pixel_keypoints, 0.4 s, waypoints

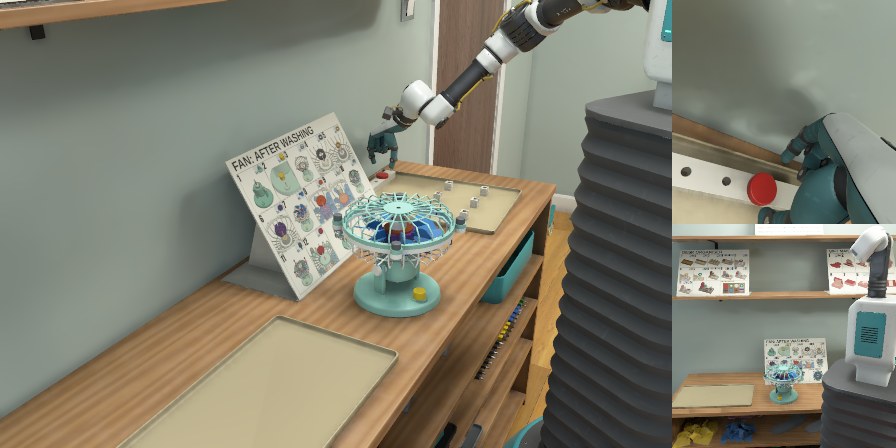R 132 -177 1754, 2 91 40, -72 -27 64, 32, tips 15 14 124, 15 79 126, 6 44 74, -10 40 66, -22 40 60. Base. Camera 627, -2 -91 -41

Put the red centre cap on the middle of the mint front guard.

R545362508551425510539420507t500500500i500500499m500500500r500500500l500500500 B500500500
